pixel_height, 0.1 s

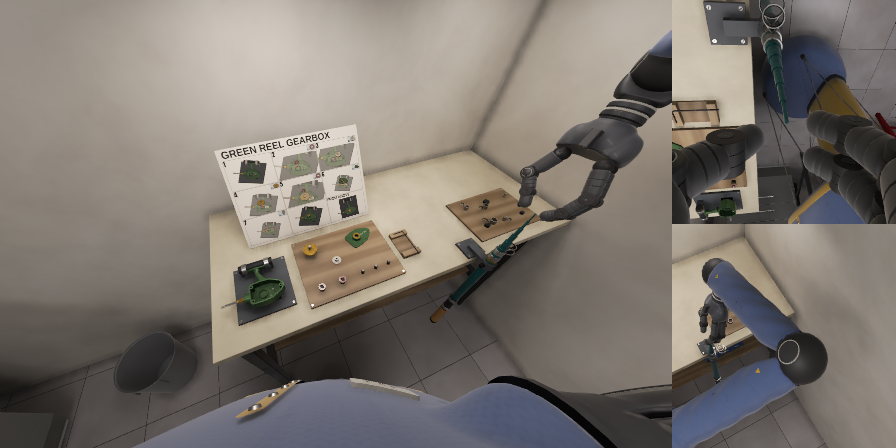R 442 343 350, -34 90 -28, 37 -15 -92, 31, tips 0 -27 177, 15 26 178, -15 26 178. Base. Camera 591, 0 75 66, 100 0 0

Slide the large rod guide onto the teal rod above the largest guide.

R546196266499529501499t500500500i500500500m500499500 B500500500
